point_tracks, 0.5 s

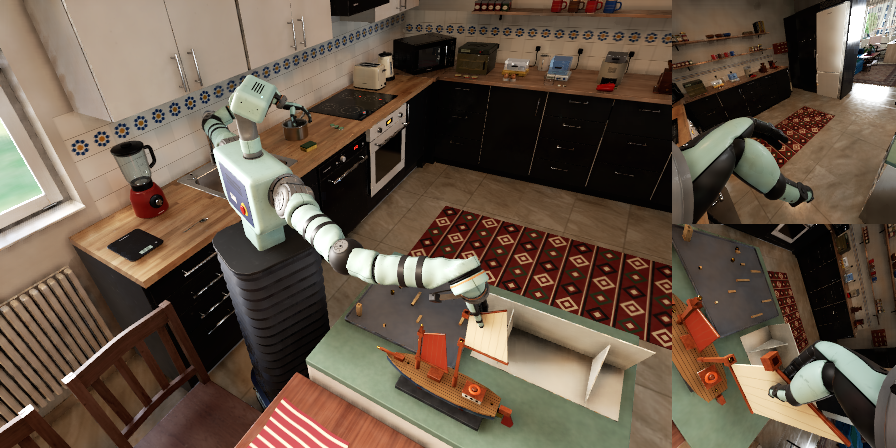R 349 233 960, 29 92 27, 44 -38 82, 0, tips 13 32 105, 14 42 103, 4 41 102. L -154 -468 1842, 38 92 8, -82 38 -42, 62, tips 13 -2 105, 20 -77 106, 5 -77 106. Base. Camera 1164, -7 -81 -58
0: (470.5, 275.9, 0.928)
1: (479.8, 322.5, 0.952)
2: (480.9, 317.7, 0.968)
3: (0.013, 0.032, 0.105)
4: (0.014, 0.042, 0.103)
5: (0.004, 0.041, 0.102)
10: (291.5, 96.8, 1.831)
11: (294.0, 123.9, 1.824)
12: (309.3, 119.0, 1.859)
13: (0.013, -0.002, 0.105)
14: (0.020, -0.077, 0.106)
15: (0.005, -0.077, 0.106)
base: (0.000, 0.000, 0.000)

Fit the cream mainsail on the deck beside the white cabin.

0: (469.1, 282.3, 0.942)
1: (478.6, 328.1, 0.965)
2: (479.7, 323.3, 0.982)
3: (0.014, 0.051, 0.097)
4: (0.017, 0.031, 0.099)
5: (0.004, 0.036, 0.099)
10: (291.4, 96.8, 1.832)
11: (293.9, 123.9, 1.824)
12: (309.3, 119.0, 1.859)
